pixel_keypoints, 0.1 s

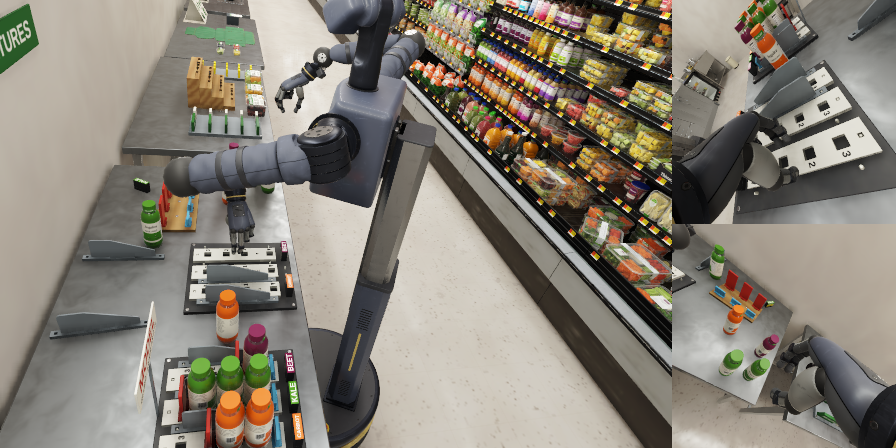R -175 -432 1563, -16 80 58, -97 -2 -23, 32, tips 15 23 124, 24 70 126, 6 70 125, -10 40 66, -22 39 59. L -316 64 1297, -15 79 59, -38 -60 71, 40, tips 15 -20 125, 24 -74 126, 6 -74 126, -10 -40 66, -21 -39 60. Base. Camera 921, 16 -79 -59

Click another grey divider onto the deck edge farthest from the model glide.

R456280500t500500500i500501500r500500500l501500499 L397472490394512487400526494t500499500i500501500m500500500r500500500l500500500
